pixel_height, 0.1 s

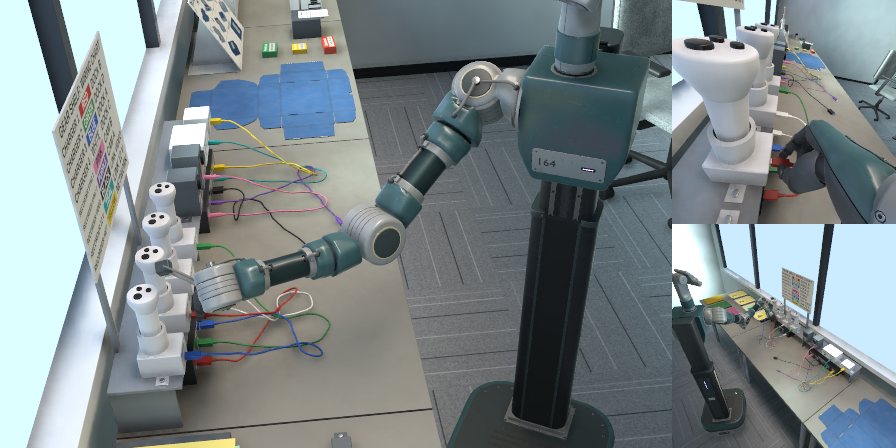R -321 1029 1197, -42 90 11, 19 -4 98, 0, tips 11 42 122, 15 64 126, 6 45 62, -10 43 56, -22 42 51. Base. Camera 1168, -3 57 82, 100 5 0

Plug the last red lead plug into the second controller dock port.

R196313140500499501500t512521490i506468486m500500501r500500500l500500500 B500500500
